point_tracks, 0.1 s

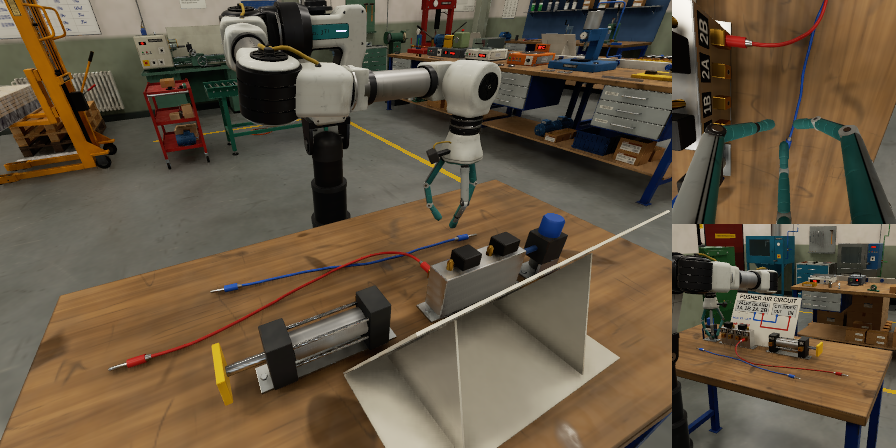R 265 -14 754, 4 84 53, -2 -53 84, 33, tips 0 -23 200, 20 11 199, -20 12 200. Base. Camera 496, -4 -85 -53
0: (456.7, 168.9, 0.689)
1: (452.2, 223.1, 0.731)
2: (445.0, 211.2, 0.776)
3: (0.000, -0.023, 0.200)
4: (0.020, 0.011, 0.199)
5: (-0.020, 0.012, 0.200)
base: (0.000, 0.000, 0.000)

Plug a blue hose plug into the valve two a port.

0: (461.1, 171.7, 0.714)
1: (459.2, 223.8, 0.755)
2: (447.5, 212.8, 0.799)
4: (0.020, 0.012, 0.200)
5: (-0.021, 0.012, 0.200)
